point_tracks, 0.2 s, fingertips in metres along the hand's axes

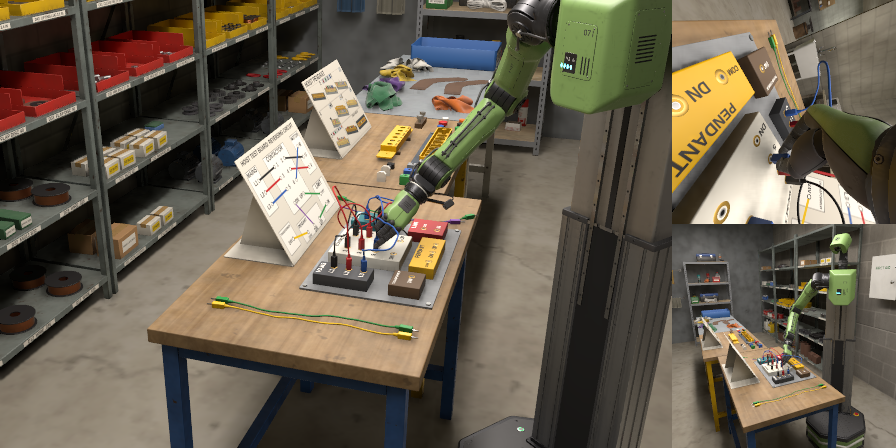R 110 45 1953, -58 67 47, -34 32 -88, 0, tips 12 37 124, 16 58 127, 7 45 63, -10 43 56. Base. Camera 1676, 1 -92 -40
0: (408.5, 208.6, 1.897)
1: (379.9, 239.4, 1.962)
2: (377.6, 242.1, 1.944)
3 thumb: (0.012, 0.037, 0.124)
4 index: (0.016, 0.058, 0.127)
5 middle: (0.007, 0.045, 0.063)
6 ring: (-0.010, 0.043, 0.056)
base: (0.000, 0.000, 0.000)

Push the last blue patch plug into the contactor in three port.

0: (408.2, 210.3, 1.905)
1: (380.3, 240.8, 1.972)
2: (378.0, 243.6, 1.954)
3 thumb: (0.019, 0.069, 0.109)
4 index: (0.023, 0.023, 0.108)
